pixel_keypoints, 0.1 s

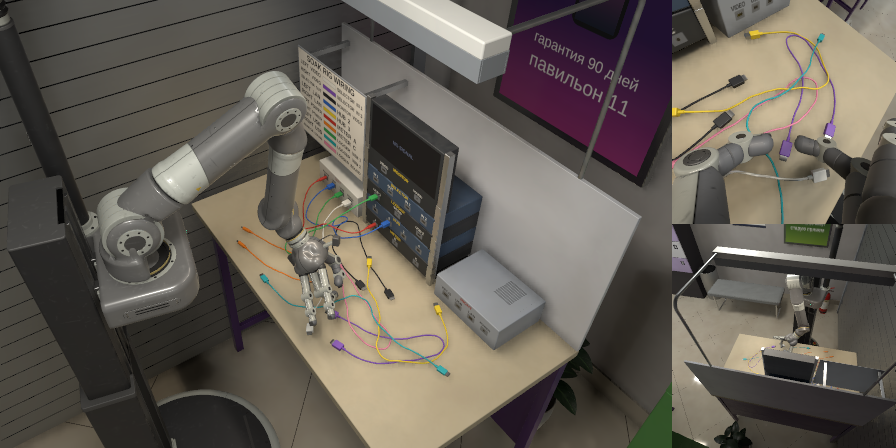R 5 181 1632, 55 76 33, -28 55 -79, 25, tips 0 -25 158, 30 125 157, 0 23 160, -30 125 157. Camera 1338, 0 -73 -69

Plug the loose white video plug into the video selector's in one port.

R476546504503591500495607497t500500500i500500500r500500501
